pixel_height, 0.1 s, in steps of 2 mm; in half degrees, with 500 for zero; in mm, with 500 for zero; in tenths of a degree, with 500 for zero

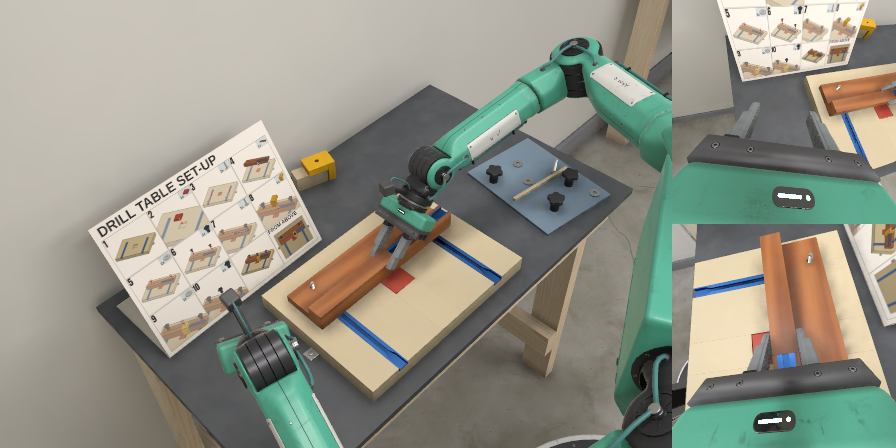R 20 1119 975, -49 74 -46, -69 0 73, 36. L -219 995 707, -30 67 68, 92 2 38, 70. Base. Camera 2013, -5 72 69, 100 7 0

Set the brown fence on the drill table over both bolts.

R383257447500500500518 L246335509 B500500500
